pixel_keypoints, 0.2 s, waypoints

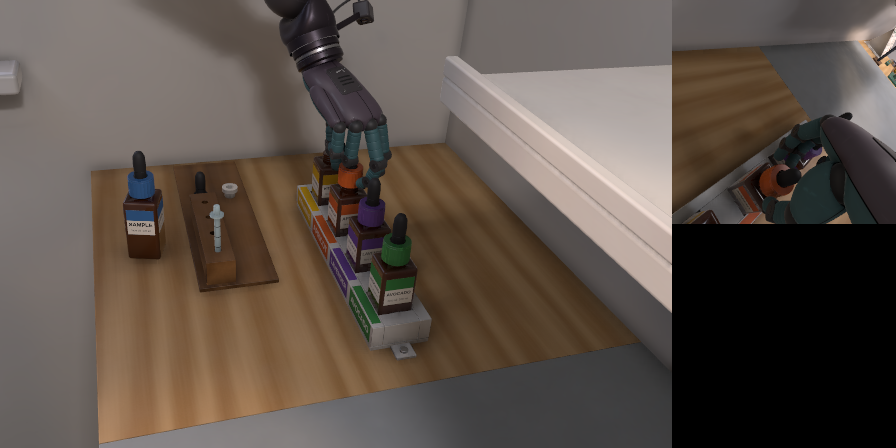R 21 -71 887, -7 84 53, 68 43 -59, 39, tips 15 20 124, 24 74 125, 6 74 125, -10 40 65, -21 39 58. Base. Camera 534, 7 -84 -53

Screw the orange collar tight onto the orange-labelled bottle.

R521283501494410485534420516t500501500i500500500m500500500r500500501l500500501 B500500500
